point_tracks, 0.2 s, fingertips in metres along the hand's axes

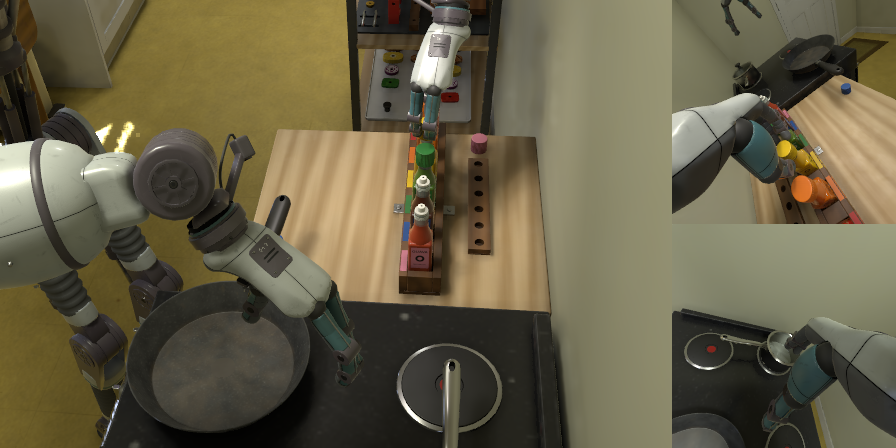R -43 132 946, 5 70 71, 83 36 -42, 119, tips 21 -14 152, 30 130 154, 6 130 155. L 163 -187 1434, 4 69 72, 24 -71 67, 37, tips 21 -29 153, 34 -86 155, 9 -87 154. Base. Camera 1084, -5 -70 -71
0: (289.0, 267.9, 0.860)
1: (252.0, 311.5, 0.975)
2: (348.3, 361.4, 0.916)
3 thumb: (0.021, -0.014, 0.152)
4 index: (0.030, 0.130, 0.154)
5 middle: (0.006, 0.130, 0.155)
10: (429.6, 61.2, 1.347)
11: (429.0, 107.9, 1.453)
12: (423.7, 127.7, 1.415)
13 thumb: (0.021, -0.029, 0.153)
14 index: (0.034, -0.086, 0.155)
15 middle: (0.009, -0.087, 0.154)
base: (0.000, 0.000, 0.000)

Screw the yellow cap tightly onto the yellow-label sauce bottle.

0: (289.2, 267.8, 0.859)
1: (252.4, 311.6, 0.973)
2: (348.8, 361.5, 0.914)
10: (428.5, 60.4, 1.347)
11: (423.8, 107.6, 1.453)
12: (428.1, 127.5, 1.413)
15 middle: (0.008, -0.087, 0.154)
